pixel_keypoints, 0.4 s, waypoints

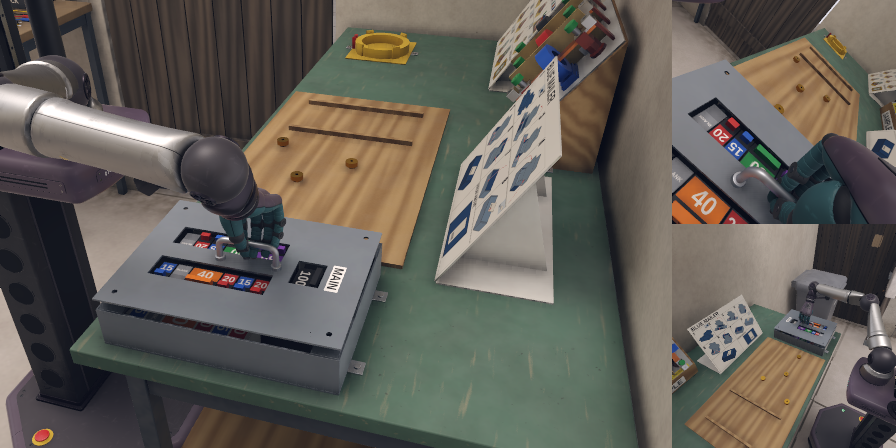R -133 39 932, 3 81 58, 13 -58 80, 0, tips 16 45 123, 22 52 126, 5 43 121, -13 47 122, -27 52 108. Base. Camera 672, 1 -83 -56

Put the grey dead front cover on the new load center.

R401438502409546501412534501t505538475i495462476m501494496r500500500l503497498 B500501500
